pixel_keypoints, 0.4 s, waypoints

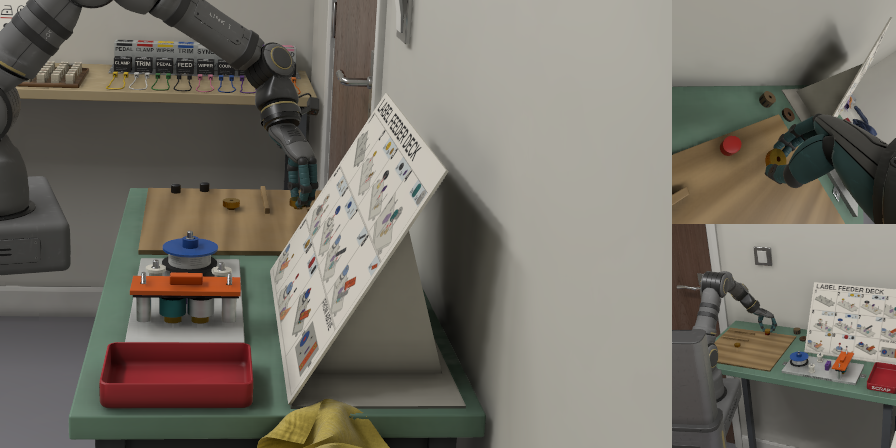R -58 -42 1761, -5 95 30, 43 29 -85, 19, tips 14 23 104, 20 55 105, 6 56 106. Base. Camera 541, 5 -95 -29

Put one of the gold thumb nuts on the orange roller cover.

R420346410414463409421470415t500509498i499495499m500494498 B500500500
